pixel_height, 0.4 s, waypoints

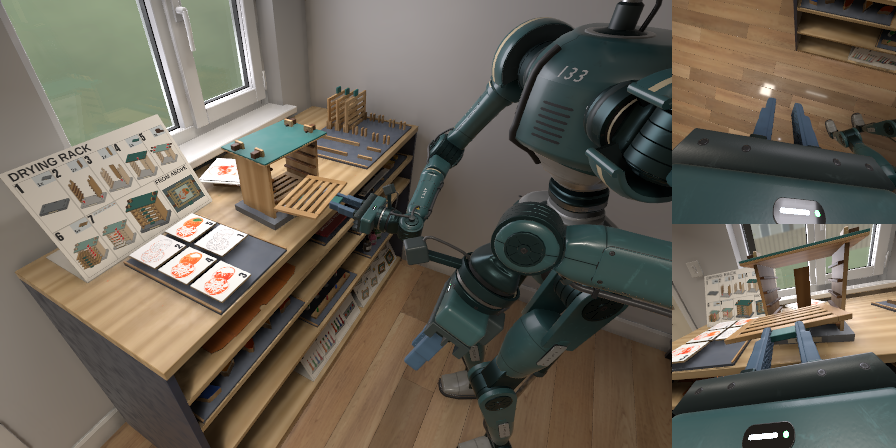R -6 553 839, -88 -10 46, 47 -6 88, 31. L 102 426 289, -42 91 0, 45 21 87, 24. Base. Camera 654, -1 60 80, 100 2 0

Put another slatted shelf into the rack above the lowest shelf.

R338204088498525511469 L419349228
